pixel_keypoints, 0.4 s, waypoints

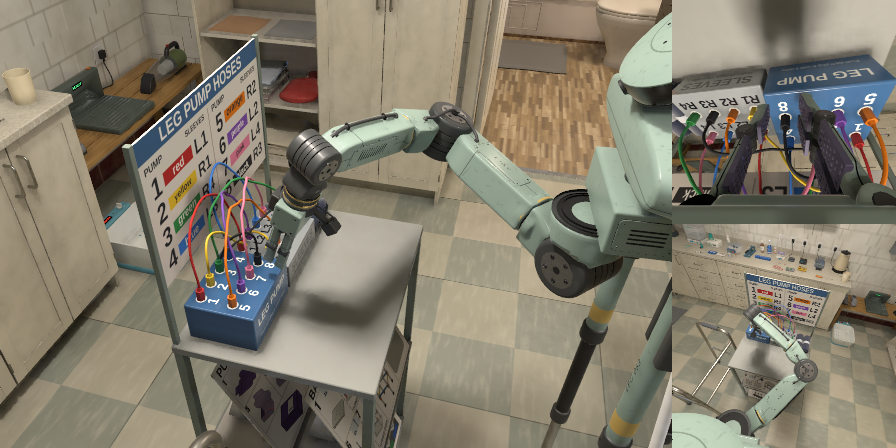R -104 50 1124, -28 64 71, -43 58 -69, 33. Camera 858, -1 -80 -60

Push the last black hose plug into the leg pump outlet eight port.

R503462461497505479473553448
